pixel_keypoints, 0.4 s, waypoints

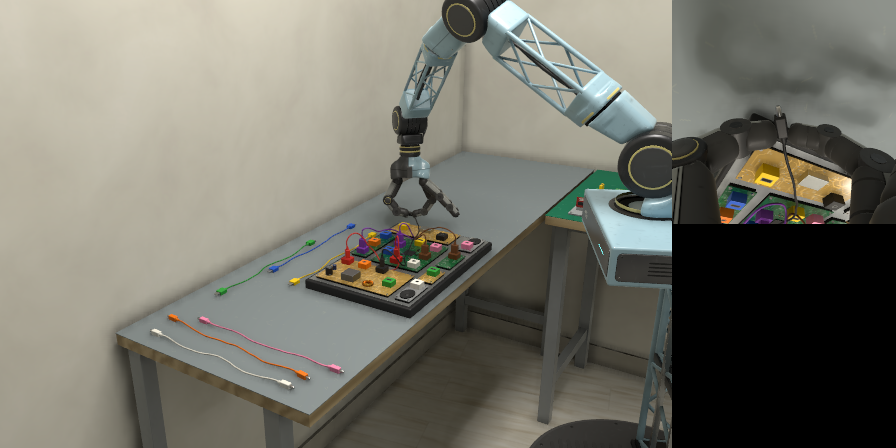R 217 -23 1994, 4 98 21, 99 -1 -14, 8, tips 0 -18 157, 30 125 156, 0 13 159, -30 126 155. Base. Camera 739, -3 -93 -36

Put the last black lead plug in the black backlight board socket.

R562422494559481501565481504t500502499i500501500m500497499r500500500 B500500500
